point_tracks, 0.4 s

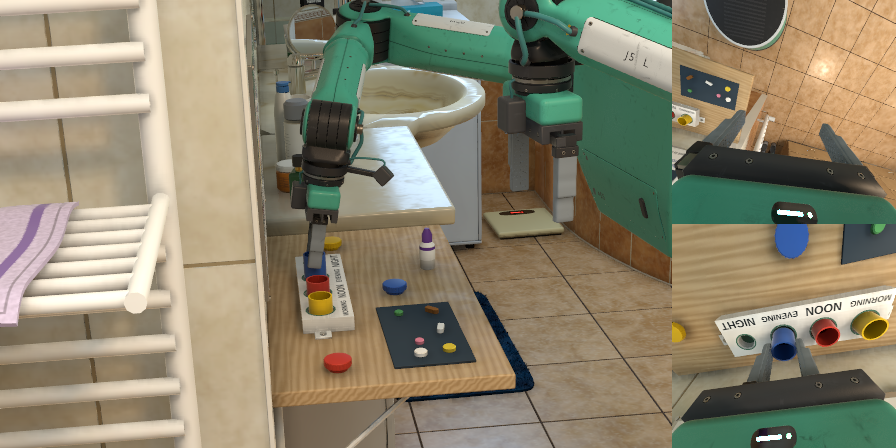R -34 48 1704, -12 94 32, 8 33 -94, 34. L 227 -33 1225, 5 94 33, 23 31 -92, 110. Camera 661, -5 -94 -33
0: (321.9, 180.5, 1.666)
1: (312.2, 248.1, 1.730)
2: (314.2, 260.5, 1.679)
10: (540.3, 87.6, 1.185)
11: (564.0, 210.9, 1.165)
12: (516.7, 177.7, 1.285)

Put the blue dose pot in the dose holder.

0: (322.9, 191.0, 1.671)
1: (313.1, 258.5, 1.733)
2: (315.0, 270.2, 1.686)
10: (540.3, 87.6, 1.185)
11: (563.9, 210.9, 1.165)
12: (516.6, 177.8, 1.285)
